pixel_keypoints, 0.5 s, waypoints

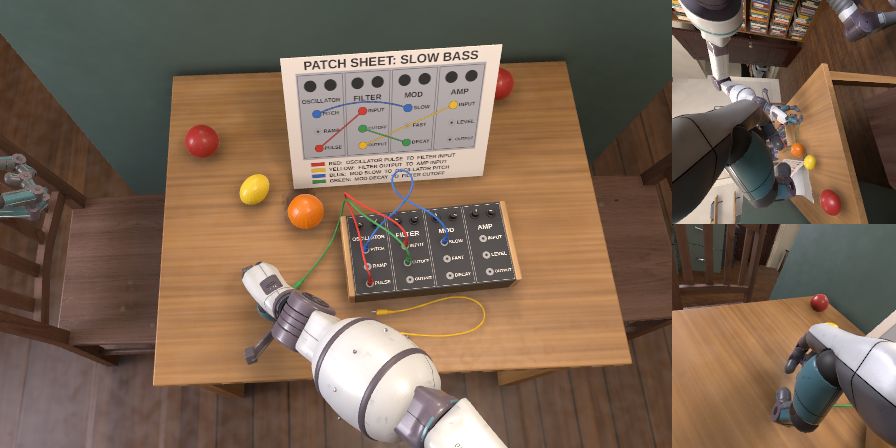R -142 157 1155, -6 37 93, -50 -81 30, 14, tips 24 34 133, 26 83 136, 9 54 92. L -514 -76 995, 60 -23 77, -63 -73 27, 12, tips 24 -35 133, 26 -81 135, 9 -55 93. Base. Camera 1154, 0 -35 -94

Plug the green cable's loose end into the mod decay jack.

R468571528443623497436606495t500500500i500500500m500500500 L138453500t500500500i500500500m500500500 B500500500
